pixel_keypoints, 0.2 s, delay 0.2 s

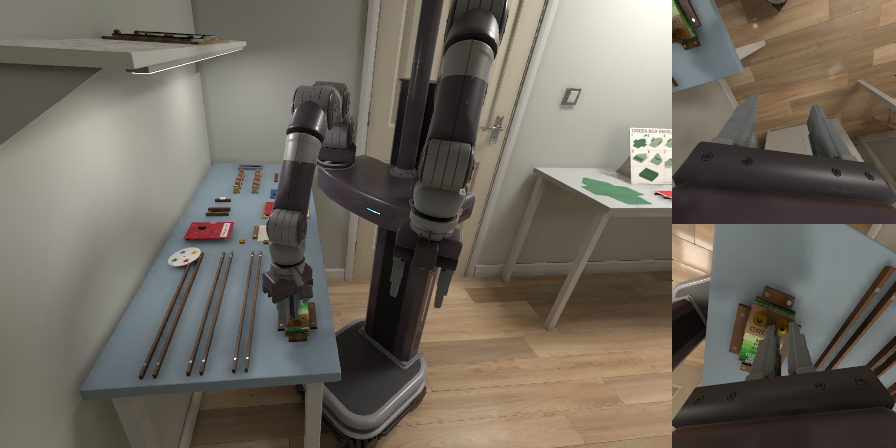R -105 201 749, -5 87 49, -77 27 -57, 14. L 137 115 571, -6 88 47, 94 21 -26, 62. Base. Camera 586, 6 -88 -48

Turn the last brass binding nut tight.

R453568503460631493448633514 L593508500604609500555591500 B500500500
